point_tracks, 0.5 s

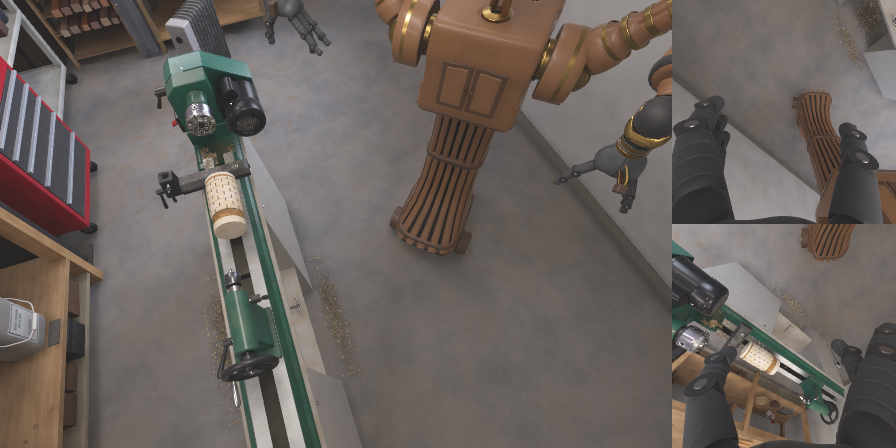R -122 -498 1027, 8 54 84, 89 34 -30, 112, tips 0 -66 146, 23 100 132, 0 63 147, -23 100 132. L 613 -81 891, 6 50 87, -89 -36 27, 126, tips 0 76 145, 23 -74 147, 0 -74 147, -23 -74 147. Camera 1682, -6 -50 -87
0: (282.1, -3.8, 0.926)
1: (270.4, 37.4, 1.046)
2: (311.6, 46.6, 1.007)
3: (0.000, -0.066, 0.146)
4: (0.023, 0.100, 0.132)
5: (0.000, 0.063, 0.147)
6: (-0.023, 0.100, 0.132)
10: (622.1, 156.4, 0.787)
11: (559.4, 179.0, 0.911)
12: (625.4, 199.7, 0.872)
13: (0.000, 0.076, 0.145)
14: (0.023, -0.074, 0.147)
15: (0.000, -0.074, 0.147)
16: (-0.023, -0.074, 0.147)

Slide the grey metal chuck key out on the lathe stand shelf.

0: (267.1, 30.3, 0.941)
1: (263.9, 77.1, 1.040)
2: (293.9, 78.2, 1.001)
3: (0.000, -0.053, 0.145)
4: (0.023, 0.102, 0.129)
5: (0.000, 0.041, 0.143)
6: (-0.023, 0.102, 0.129)
10: (621.9, 156.6, 0.787)
11: (559.2, 179.1, 0.911)
12: (625.2, 199.8, 0.871)
